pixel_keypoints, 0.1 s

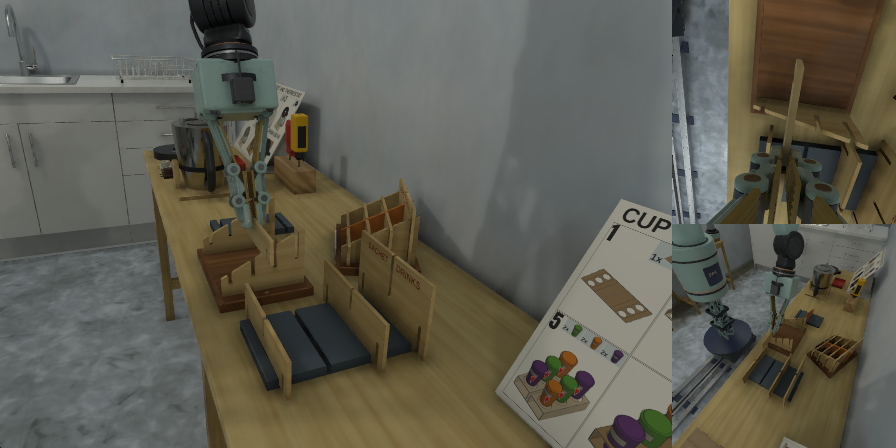R -138 -16 752, 12 99 6, 91 -14 40, 5. Base. Camera 440, 4 -93 -38

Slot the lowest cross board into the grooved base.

R385370554388475556399473553 B500500500
